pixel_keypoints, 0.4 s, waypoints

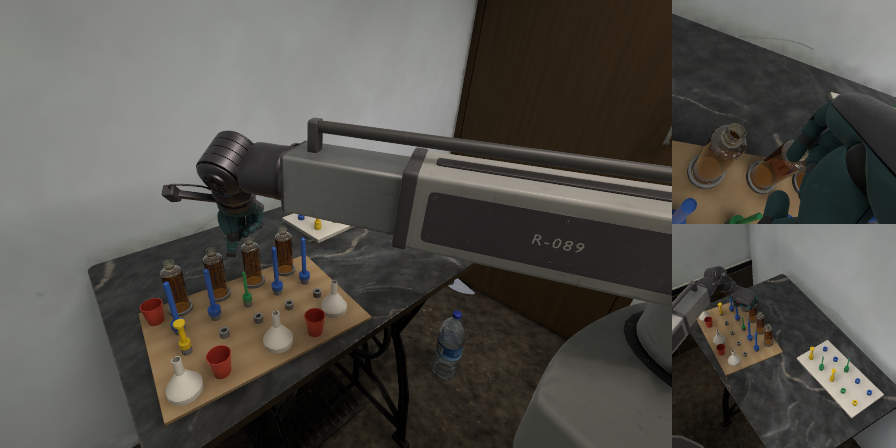R -197 46 654, -8 90 43, -15 -44 89, 12, tips 17 26 104, 17 70 105, 6 36 86, -9 31 78, -18 32 70. Base. Camera 499, 1 -88 -48

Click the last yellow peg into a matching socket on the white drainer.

R357489369360592376365575382t500500500i500500500m500500500r500499499l500500501 B500500500
